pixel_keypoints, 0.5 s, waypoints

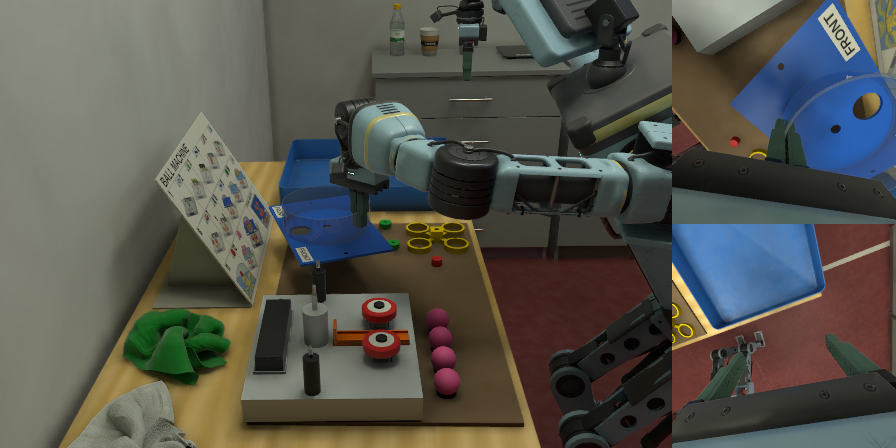R 336 -395 1838, 3 90 43, 16 -42 89, 110. L 47 -8 1410, 3 91 42, -77 -25 59, 1. Base. Camera 728, -3 -90 -42

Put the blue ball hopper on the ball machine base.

R631200500 L531375468527464466535465473 B500500500
